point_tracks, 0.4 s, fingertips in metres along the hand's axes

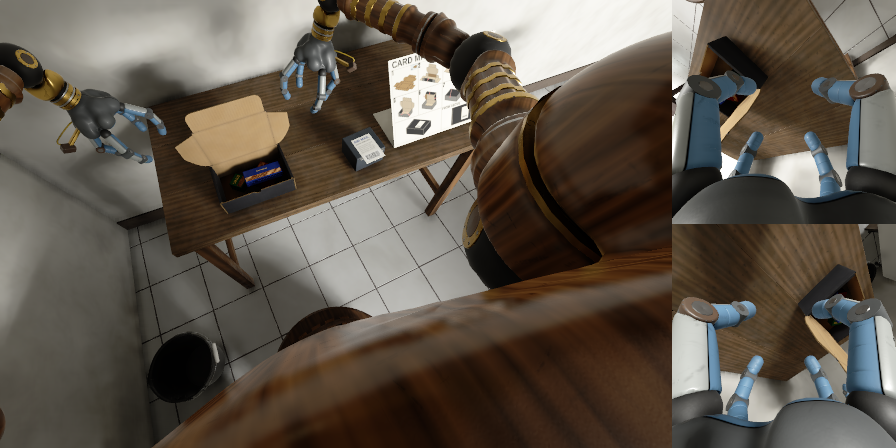R -95 -420 917, -31 55 78, -87 18 -47, 109, tips 0 -65 179, 65 0 178, 0 64 178, -64 0 179. L -569 -242 834, 32 29 90, -86 49 15, 109, tips 0 64 179, 64 0 178, 0 -64 178, -64 0 178. Base. Camera 1681, 0 -41 -91
0: (314.8, 56.7, 0.823)
1: (323.2, 94.4, 0.947)
2: (286.8, 93.1, 0.887)
3 thumb: (0.000, -0.065, 0.179)
4 index: (0.065, 0.000, 0.178)
5 middle: (0.000, 0.064, 0.178)
6 ring: (-0.064, 0.000, 0.179)
10: (98.7, 115.2, 0.725)
11: (126.0, 152.3, 0.843)
12: (159.1, 129.2, 0.824)
13 thumb: (0.000, 0.064, 0.179)
14 index: (0.064, 0.000, 0.178)
15 middle: (0.000, -0.064, 0.178)
16 ring: (-0.064, 0.000, 0.178)
base: (0.000, 0.000, 0.000)

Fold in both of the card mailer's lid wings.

0: (313.5, 54.6, 0.823)
1: (322.0, 92.1, 0.947)
2: (285.5, 91.2, 0.887)
5 middle: (0.000, 0.064, 0.179)
10: (98.3, 115.0, 0.724)
11: (125.8, 152.3, 0.842)
12: (158.9, 129.0, 0.822)
13 thumb: (0.000, 0.065, 0.179)
16 ring: (-0.064, 0.000, 0.179)
